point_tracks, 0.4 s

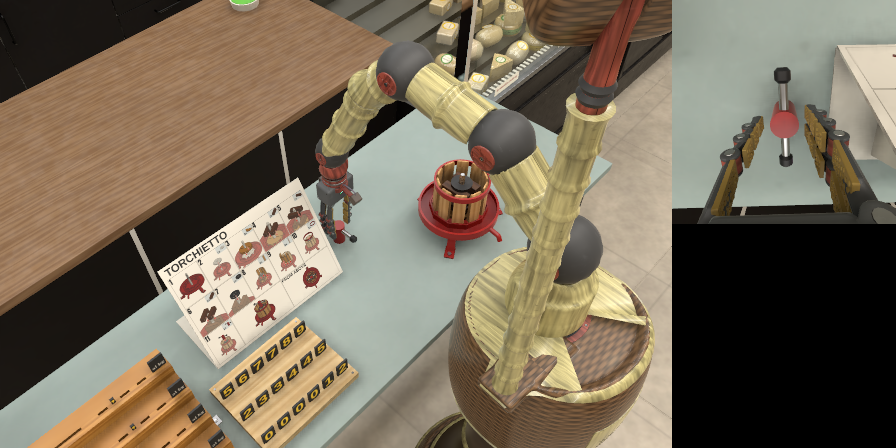R 6 -1 1770, 5 64 77, -71 56 -42, 54. Base. Camera 1415, -5 -65 -76
0: (334.7, 193.5, 1.678)
1: (346.4, 215.3, 1.786)
2: (327.5, 230.2, 1.755)
base: (0.000, 0.000, 0.000)

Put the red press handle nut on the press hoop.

0: (335.1, 195.5, 1.684)
1: (343.0, 219.9, 1.785)
2: (331.6, 228.9, 1.766)
